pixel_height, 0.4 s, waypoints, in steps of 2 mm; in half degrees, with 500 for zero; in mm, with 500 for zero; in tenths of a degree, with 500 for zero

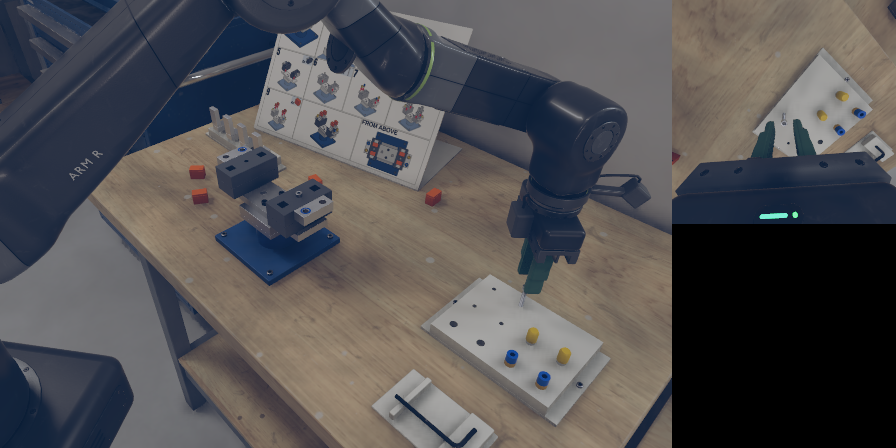R 257 504 513, -1 100 0, -4 0 -100, 26. Base. Camera 1386, 0 63 78, 100 1 0

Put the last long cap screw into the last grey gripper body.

R527281435500501499500 B500500500
